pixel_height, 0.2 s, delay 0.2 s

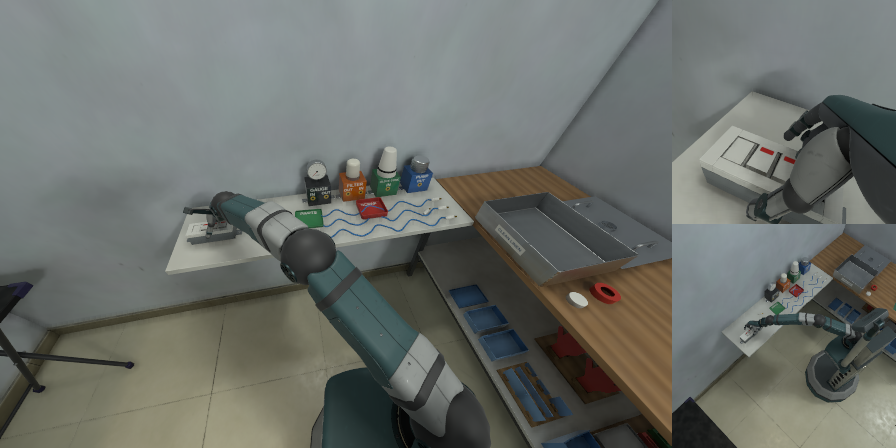R -447 568 562, -52 85 -10, -22 -1 98, 55, tips 15 -2 124, 14 93 125, 6 43 71. Base. Camera 623, 0 71 71, 100 0 0

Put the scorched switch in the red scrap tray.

R212216093499504503498t500502501i500500500m500500503 B500500500
